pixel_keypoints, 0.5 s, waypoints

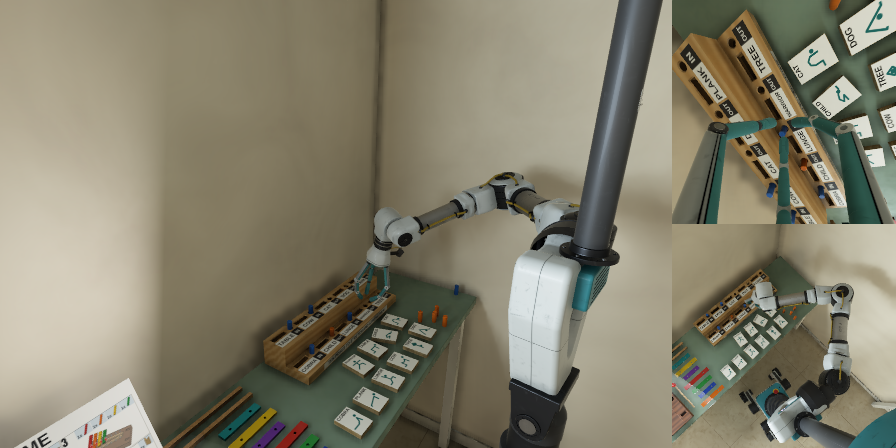R 105 244 1417, -21 86 47, -8 46 -88, 27, tips 0 -20 199, 17 10 200, -17 10 200. Base. Camera 847, 0 -94 -35

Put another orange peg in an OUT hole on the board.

R596581527584613530585628525t500500500i500500500m500500500 B500500500
